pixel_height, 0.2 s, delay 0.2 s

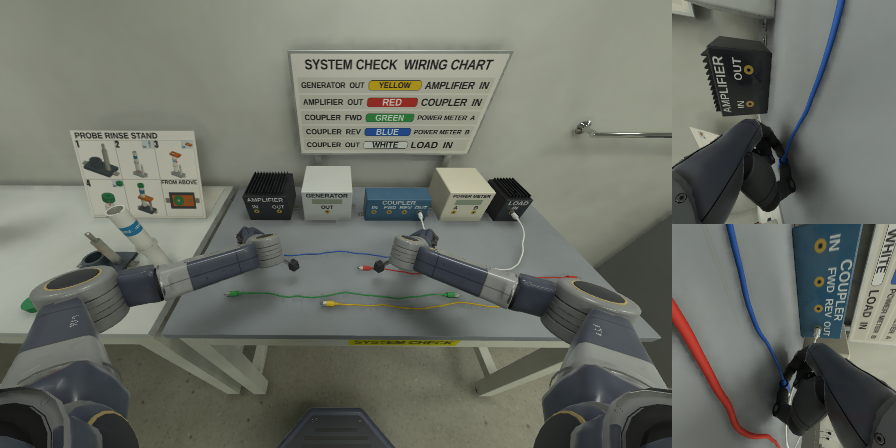R 297 563 440, 71 71 0, 1 -1 100, 3, tips 18 34 106, 19 59 107, 6 44 71, -10 40 63, -21 40 57. L -293 563 449, -71 70 2, -2 1 -100, 2, tips 18 -34 106, 18 -59 107, 6 -43 71, -10 -40 63, -21 -39 57. Base. Head 0 44. Camera 565, 0 70 72, 100 0 0

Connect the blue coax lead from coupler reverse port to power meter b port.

R432254022500500500497t501506498i501493497m500500495r500500495l500500497 L240252023500500500498t500495498i501506497m500500495r500500495l501499497 B500500500
